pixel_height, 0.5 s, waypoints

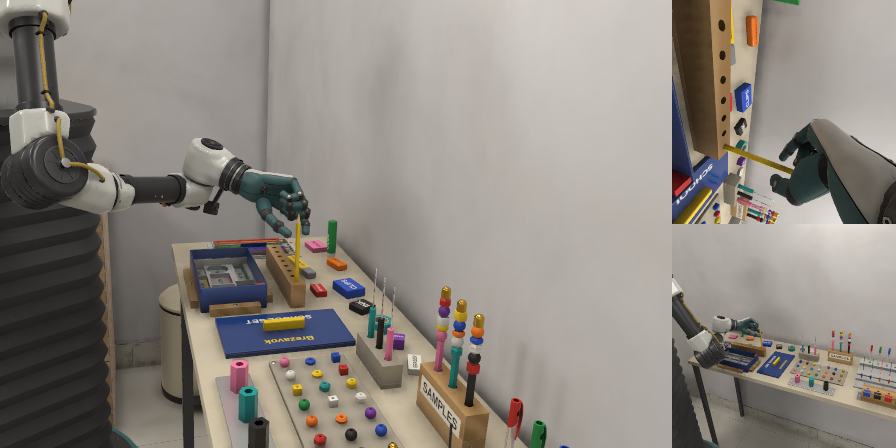R -54 351 1092, 48 46 -75, 84 0 54, 10, tips 15 29 124, 15 65 126, 7 43 74, -10 40 66, -22 39 59. Base. Camera 494, 2 29 96, 100 -5 0

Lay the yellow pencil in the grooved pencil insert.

R295231141499501500501t500500500i500500500m500500500r500500500l500500500 B500500500
